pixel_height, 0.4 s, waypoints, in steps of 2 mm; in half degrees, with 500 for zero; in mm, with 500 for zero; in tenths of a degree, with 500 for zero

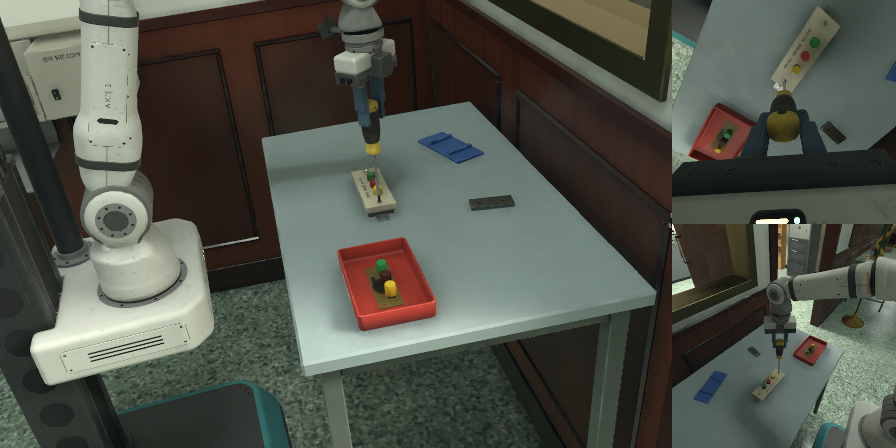R 9 451 1110, 1 100 0, 65 -1 76, 31. Base. Camera 1414, -6 51 86, 99 12 0

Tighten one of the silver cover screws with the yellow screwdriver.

R370116480501556500491
